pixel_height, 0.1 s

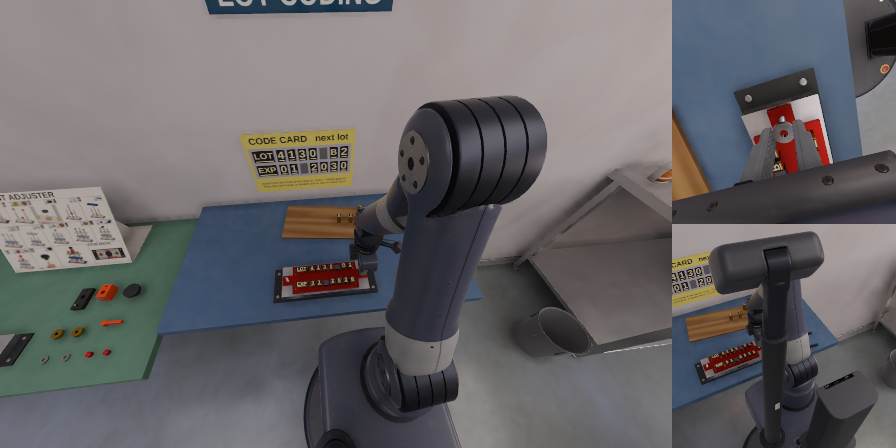R 84 637 348, -1 100 -1, 11 -1 -99, 23. Base. Head -6 50. Camera 713, 0 77 64, 100 0 0

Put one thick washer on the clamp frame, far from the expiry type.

R361267073501500499477 B500500500
